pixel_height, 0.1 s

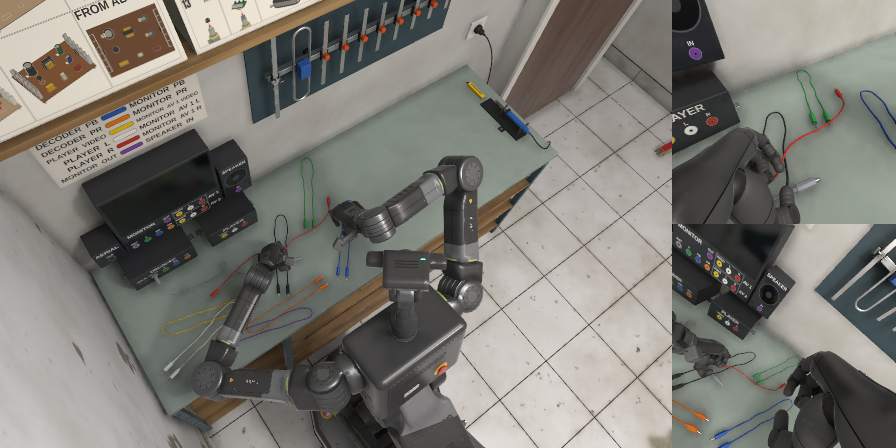R 95 1276 616, 0 100 0, -58 0 82, 8, tips 18 31 106, 18 64 108, 7 43 74, -10 40 66, -22 39 60. L -66 1575 650, 48 86 16, 31 0 -95, 8, tips 18 -30 106, 18 -63 107, 6 -44 74, -10 -40 66, -22 -39 60. Base. Camera 1604, 6 89 45, 100 -6 0

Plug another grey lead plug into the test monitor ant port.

R341229328500500500501t500500500i500500500m500500500r500500500l500500500 L291259011500496500501t500500500i500500500m500500500r500500501l500500500 B500500500
